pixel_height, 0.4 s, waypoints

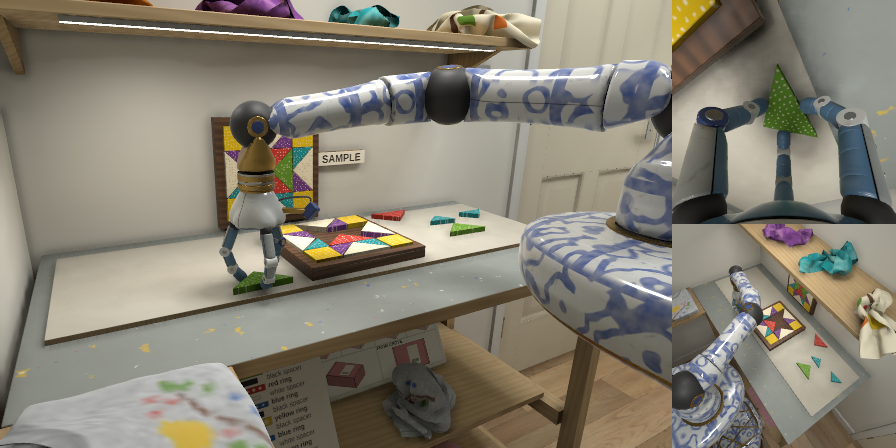R -127 311 718, 0 100 0, -51 0 -86, 42, tips 0 -29 146, 25 15 147, -26 14 146. Base. Camera 339, 0 29 96, 100 -2 0

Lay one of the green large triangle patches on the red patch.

R264250065500513500485t500504499i495497498m505498499 B500500500
